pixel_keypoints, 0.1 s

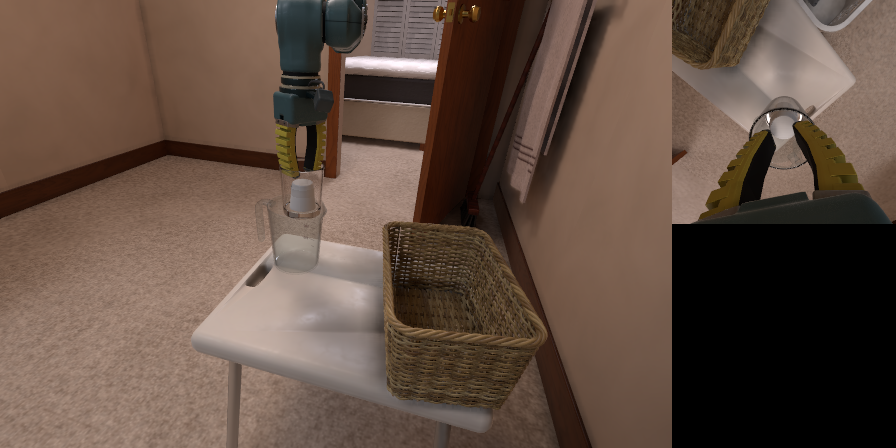R -61 -96 628, -4 89 46, -72 29 -63, 27. Base. Camera 871, 4 -89 -46

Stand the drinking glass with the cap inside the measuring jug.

R458308561470403558449411556 B500500500
